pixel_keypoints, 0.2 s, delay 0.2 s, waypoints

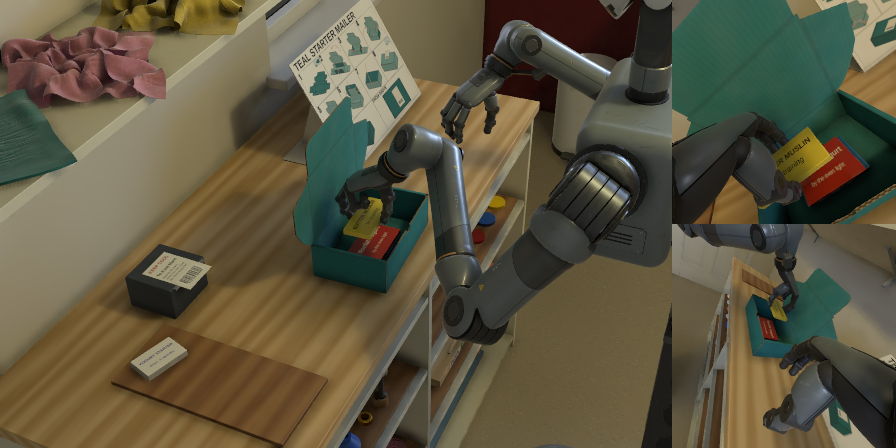R 298 -202 2065, -3 82 58, -89 24 -38, 63, tips 17 7 124, 27 86 125, 6 87 124, -16 87 121. L 65 -21 1912, 3 81 59, 91 22 -35, 52, tips 17 -13 124, 27 -82 125, 6 -82 124, -13 -42 57. Base. Camera 1248, -5 -80 -60

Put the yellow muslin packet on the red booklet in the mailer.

R640287500651355500617368499t500500500i500500500m500501500r500500500 L535436534550513533525503531t501484498i499506500m500508499r500501501 B500500501
